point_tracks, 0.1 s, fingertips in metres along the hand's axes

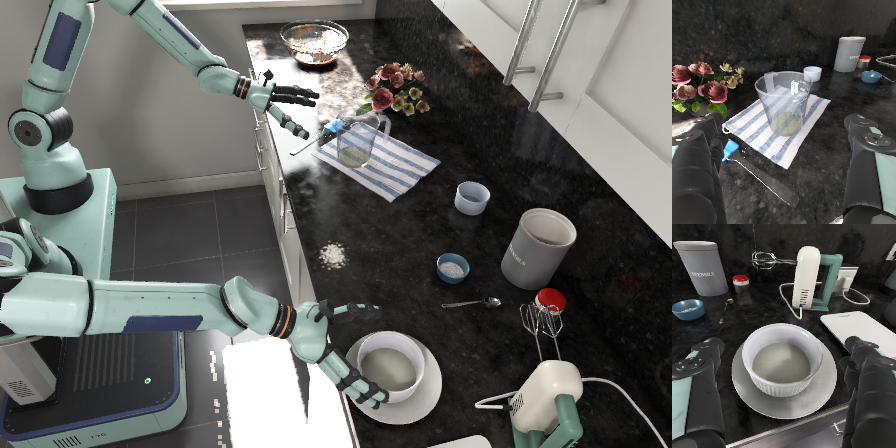R 72 243 919, 88 36 31, -5 71 -70, 152, tips 0 -92 177, 15 90 178, -15 90 178. L -82 -311 1385, 91 35 22, -10 71 -70, 152, tips 0 92 177, 15 -90 178, -15 -90 178. Camera 913, 6 -70 -71
0: (316.8, 332.3, 0.882)
1: (372.6, 312.6, 0.979)
2: (373.4, 394.4, 0.859)
3 thumb: (0.000, -0.092, 0.177)
4 index: (0.015, 0.090, 0.178)
5 middle: (-0.015, 0.090, 0.178)
10: (266.7, 97.4, 1.358)
11: (301.9, 131.6, 1.324)
12: (310.3, 98.5, 1.445)
13 thumb: (0.000, 0.092, 0.177)
14 index: (0.015, -0.090, 0.178)
15 middle: (-0.015, -0.090, 0.178)

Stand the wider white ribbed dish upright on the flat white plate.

0: (300.1, 318.8, 0.854)
1: (359.2, 299.9, 0.952)
2: (358.1, 382.6, 0.831)
3 thumb: (0.000, -0.093, 0.177)
4 index: (0.015, 0.091, 0.178)
5 middle: (-0.015, 0.091, 0.178)
10: (266.6, 97.3, 1.358)
11: (301.8, 131.5, 1.324)
12: (310.2, 98.4, 1.445)
